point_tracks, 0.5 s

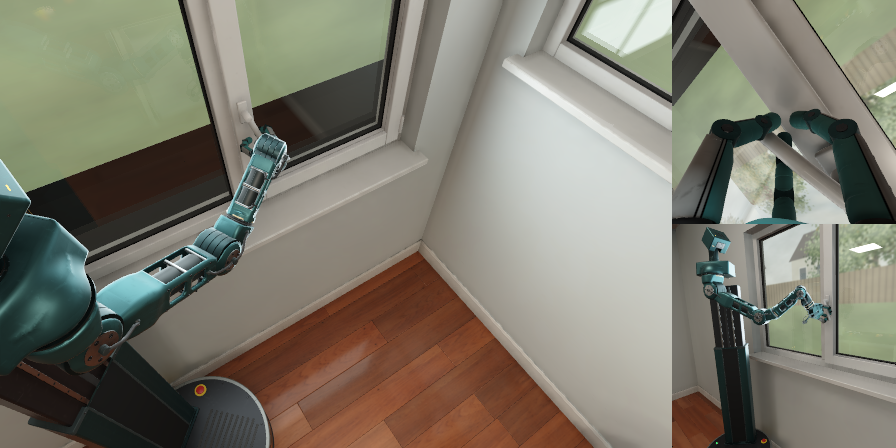R -229 -240 1221, -46 -48 75, -44 -61 -66, 14, tips 0 -13 152, 14 8 152, -14 8 151. Camera 2115, 3 -59 -81
0: (269.2, 154.1, 1.131)
1: (258.0, 143.2, 1.232)
2: (251.3, 134.5, 1.210)
3: (0.000, -0.013, 0.152)
4: (0.014, 0.008, 0.152)
5: (-0.014, 0.008, 0.151)

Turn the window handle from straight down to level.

0: (279.2, 146.8, 1.130)
1: (271.3, 129.4, 1.224)
2: (265.6, 126.1, 1.212)
3: (0.000, -0.014, 0.154)
4: (0.013, 0.008, 0.152)
5: (-0.007, 0.004, 0.148)
